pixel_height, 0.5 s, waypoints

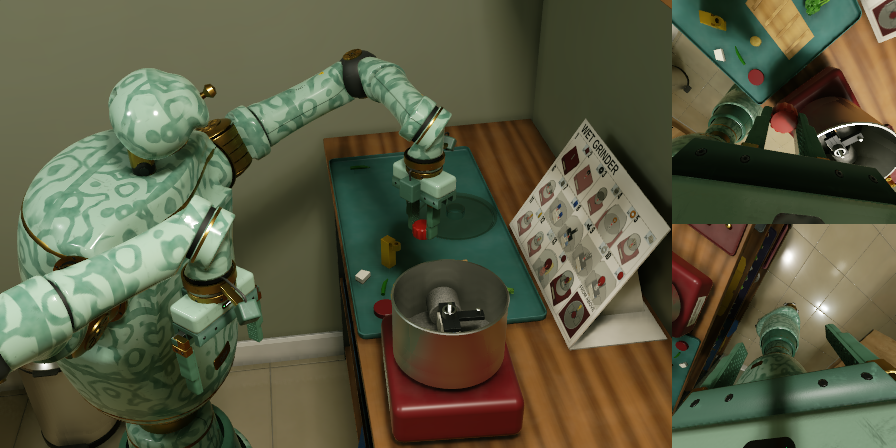R -195 763 800, 1 100 0, -60 0 -80, 110. L 109 836 1192, -1 100 1, 66 2 -75, 35. Base. Camera 1091, -3 57 82, 100 6 0

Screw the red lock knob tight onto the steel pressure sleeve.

R225356328500498501500 L444268258499502499491 B500500500
